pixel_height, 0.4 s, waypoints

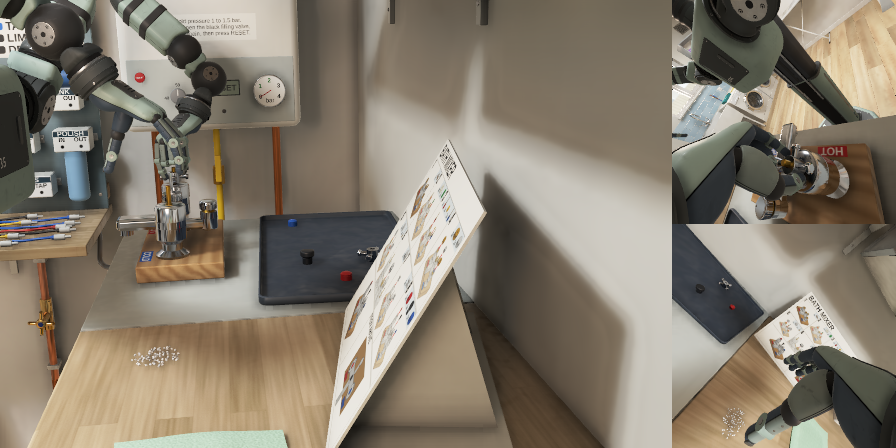R -258 184 1003, 0 100 0, 100 0 0, 81, tips 13 -10 103, 18 89 104, 3 90 105, -11 90 102. L -327 286 1475, -1 100 -1, 60 1 80, 16, tips 12 -20 104, 13 -59 105, 5 -37 61, -8 -34 55. Base. Camera 433, -1 26 97, 100 2 0

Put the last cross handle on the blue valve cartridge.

R145165248 L176164163500493500501t500501500i500499500m500500501r500500500 B500500500
